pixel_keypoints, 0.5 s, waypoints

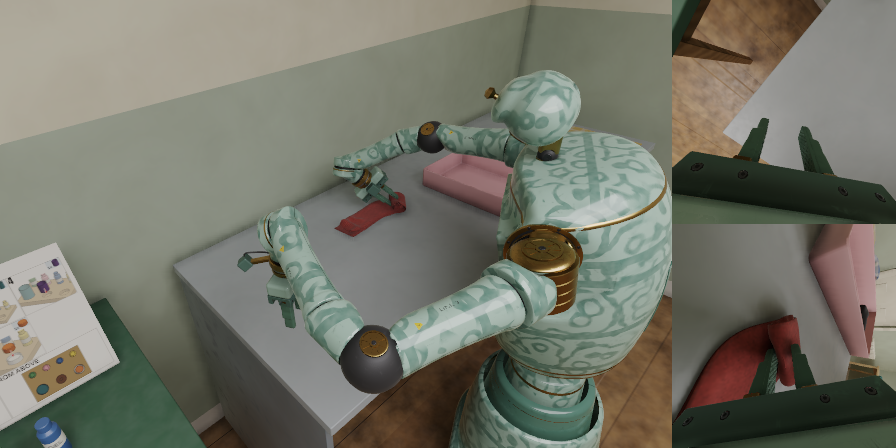R 190 -85 1474, 77 47 43, 62 -69 -36, 21. L -84 185 900, 6 83 56, 32 -54 78, 42. Base. Camera 789, -5 -83 -56

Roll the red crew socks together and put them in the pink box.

R529424491548462493555453497 L452564500464616500453647500 B500500500
